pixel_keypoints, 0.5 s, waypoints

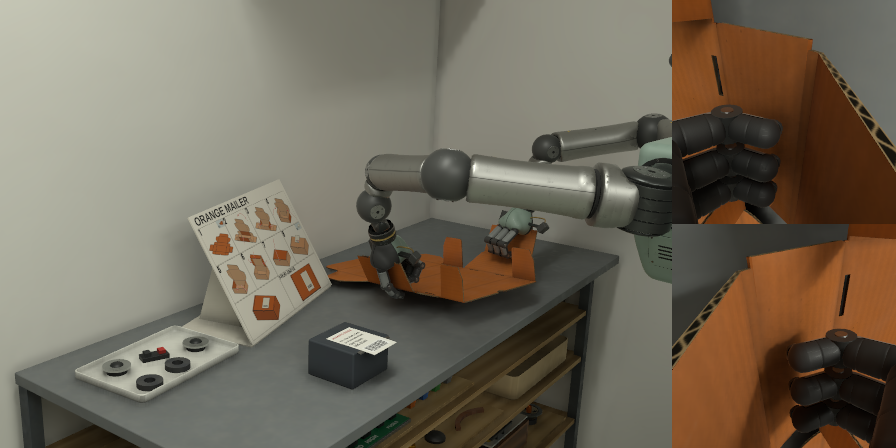R 429 102 2130, -32 95 2, -73 -23 -65, 0, tips 0 -1 145, 23 12 109, 0 11 109, -23 11 108. L 148 155 1913, 28 84 47, -74 50 -46, 0, tips 0 1 145, 23 -11 109, 0 -11 108, -23 -11 109. Base. Camera 721, 2 -96 -27

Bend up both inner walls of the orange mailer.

R677499497663566496658564496t500501500i500500500m500500500r500500501 L554541506566607507572600507t500497499i500500500m500500500r500500500 B500500500
